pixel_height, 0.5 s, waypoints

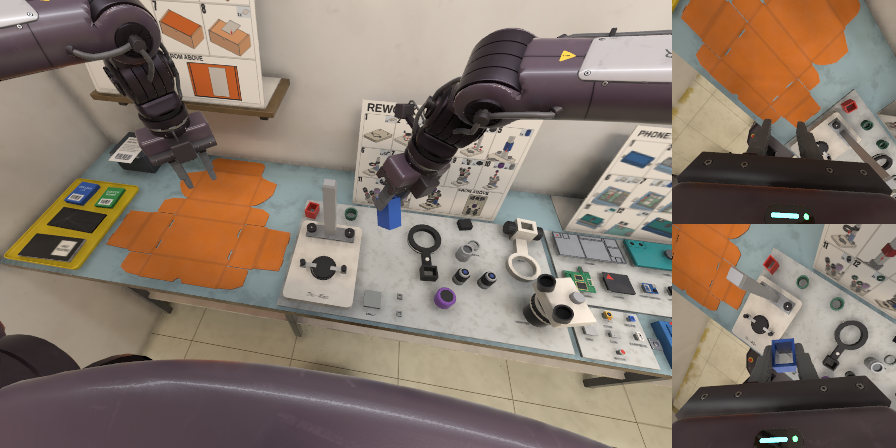R 103 422 348, -28 96 8, 85 21 48, 30. L -276 408 399, 0 100 0, 85 0 52, 36. Base. Camera 672, 0 82 57, 100 0 0

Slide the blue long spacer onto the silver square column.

R347165300536433531489 L199176264 B500500500
